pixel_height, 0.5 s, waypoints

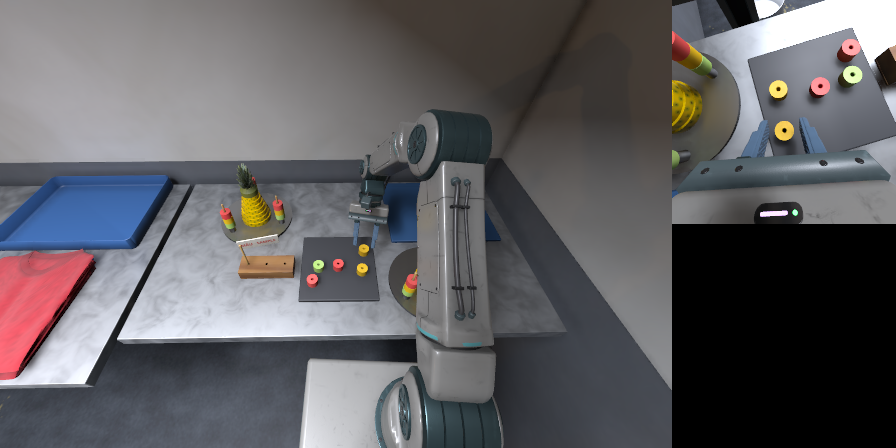R 86 647 502, -10 87 -49, -98 0 20, 43. Base. Camera 716, 0 75 67, 100 0 0

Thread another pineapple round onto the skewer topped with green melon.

R363248033 B500500500
